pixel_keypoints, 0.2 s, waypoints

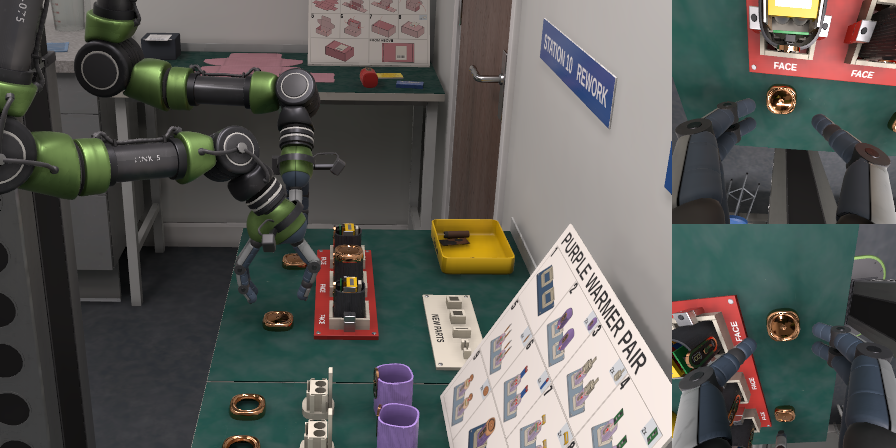R -92 105 1425, -1 92 38, -100 -1 0, 61, tips 0 -40 145, 12 39 147, -12 39 146. L -70 6 1619, -2 92 39, 0 39 -92, 62, tips 0 40 145, 12 -39 147, -12 -39 147. Base. Camera 706, 1 -92 -39

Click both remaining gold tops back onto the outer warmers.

R440492500469598500414597500t500500500i500500500m500500500 L458422506457531504459502507t500500500i500500500m500500500 B500500500
